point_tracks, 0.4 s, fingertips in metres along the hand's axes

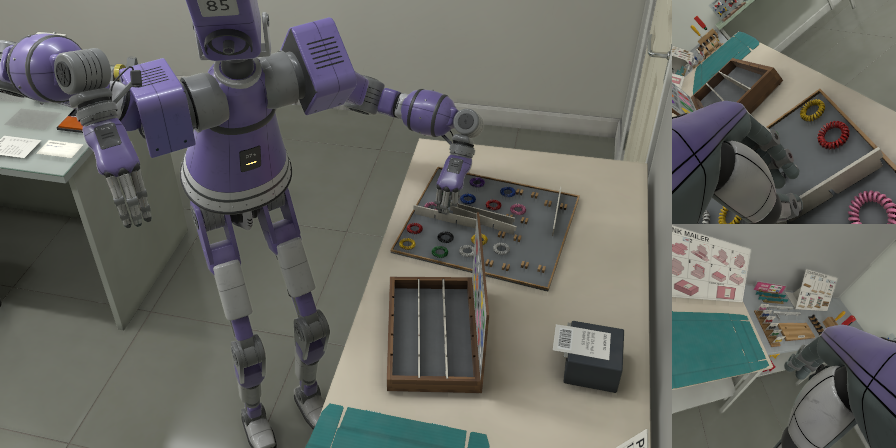R -342 -46 1372, 6 76 64, 43 56 -71, 96, tips 15 -12 123, 21 106 124, 4 106 125, -13 107 122. L 287 -47 2119, 3 80 60, 42 -55 72, 13, tips 15 -33 124, 24 -61 126, 7 -61 126, -10 -40 66. Base. Camera 1397, -6 -77 -64
0: (116.9, 137.0, 1.295)
1: (124.8, 178.2, 1.413)
2: (142.1, 215.1, 1.331)
3 thumb: (0.015, -0.012, 0.123)
4 index: (0.021, 0.106, 0.124)
5 middle: (0.004, 0.106, 0.125)
6 ring: (-0.013, 0.107, 0.122)
10: (447.5, 166.4, 2.047)
11: (447.0, 201.7, 2.131)
12: (442.9, 208.6, 2.106)
13 thumb: (0.015, -0.033, 0.124)
14 index: (0.024, -0.061, 0.126)
15 middle: (0.007, -0.061, 0.126)
16 ring: (-0.010, -0.040, 0.066)
base: (0.000, 0.000, 0.000)

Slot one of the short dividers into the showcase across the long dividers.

0: (116.9, 137.1, 1.295)
1: (124.8, 178.2, 1.413)
2: (142.2, 215.1, 1.331)
10: (447.0, 171.5, 2.055)
11: (446.6, 206.5, 2.139)
12: (442.5, 213.4, 2.115)
13 thumb: (0.015, -0.032, 0.124)
14 index: (0.024, -0.061, 0.125)
